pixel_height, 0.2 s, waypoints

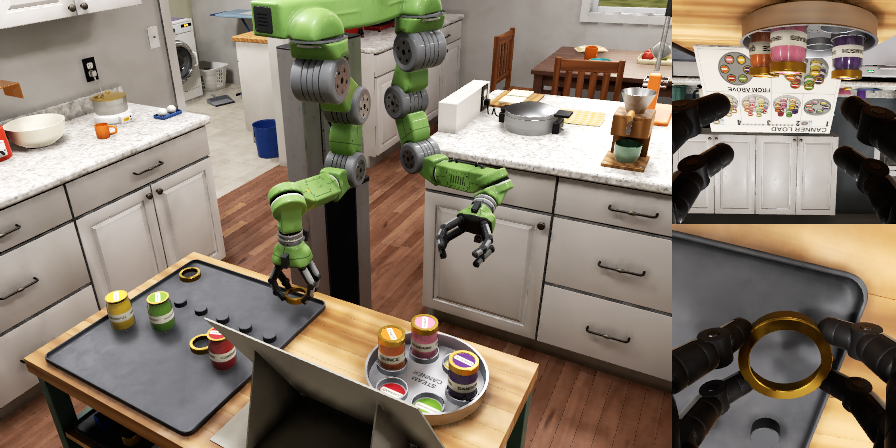R -140 824 1221, 0 100 0, 95 0 -31, 38, tips 20 -26 146, 18 28 146, -18 29 146, -18 -28 146. L 260 725 1216, -50 34 -79, 85 0 -53, 67, tips 18 42 146, 18 -41 146, -18 -42 147, -18 42 146. Base. Camera 883, -2 46 89, 100 5 0

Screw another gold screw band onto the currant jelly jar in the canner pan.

R285280108500441500486t499531486i500457479m500456479r500541480 L459252157500499500501t500501500i500500500m500500500r500501500 B500500500
